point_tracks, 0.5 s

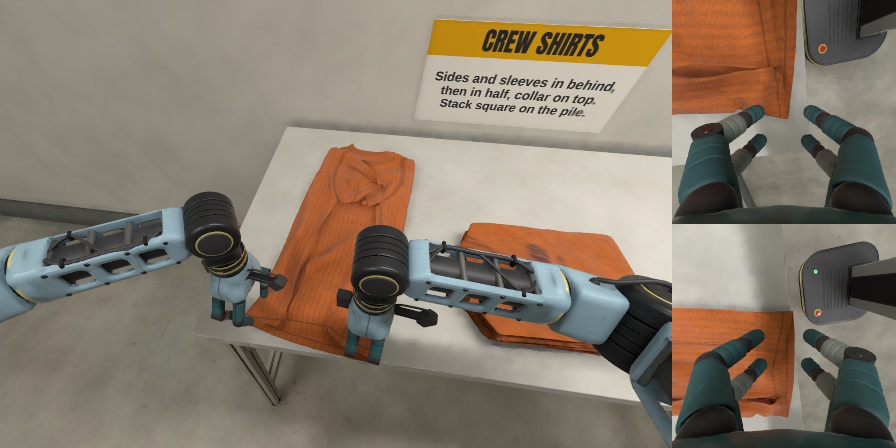R 54 191 532, 0 66 75, -27 72 -64, 40, tips 19 -28 131, 19 28 131, -19 28 131, -19 -28 131. L -164 146 570, 0 66 75, -30 72 -63, 40, tips 19 28 131, 19 -28 131, -19 -28 131, -19 28 131. Base. Head 6 49. Camera 1414, 0 -66 -75
0: (372.1, 300.7, 0.442)
1: (369.4, 317.6, 0.551)
2: (362.4, 350.3, 0.513)
3: (0.019, -0.028, 0.131)
4: (0.019, 0.028, 0.131)
5: (-0.019, 0.028, 0.131)
6: (-0.019, -0.028, 0.131)
10: (230.2, 266.4, 0.479)
11: (238.7, 316.7, 0.551)
12: (254.1, 288.2, 0.589)
13: (0.019, 0.028, 0.131)
14: (0.019, -0.028, 0.131)
15: (-0.019, -0.028, 0.131)
16: (-0.019, 0.028, 0.131)
base: (0.000, 0.000, 0.000)
head: (0.101, 0.850)

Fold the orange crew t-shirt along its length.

0: (365.5, 317.5, 0.479)
1: (364.3, 329.7, 0.589)
2: (357.1, 361.2, 0.551)
10: (240.1, 284.1, 0.518)
11: (246.7, 329.0, 0.589)
12: (261.2, 301.6, 0.627)
15: (-0.019, -0.029, 0.131)
